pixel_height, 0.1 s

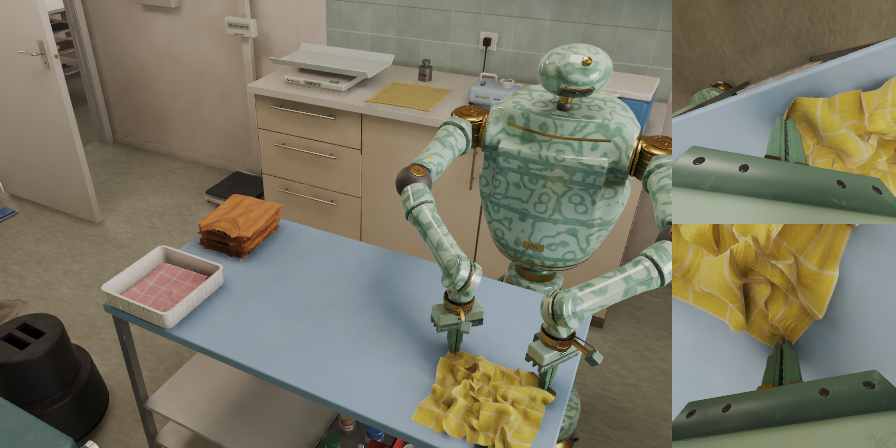R 265 988 1041, 1 100 -1, -98 1 -22, 2. L 448 988 926, 0 100 0, -88 0 -48, 2. Base. Camera 1001, -1 52 85, 100 2 0

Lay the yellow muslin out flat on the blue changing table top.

R453346010500500500499 L545382009500500500499 B500500500
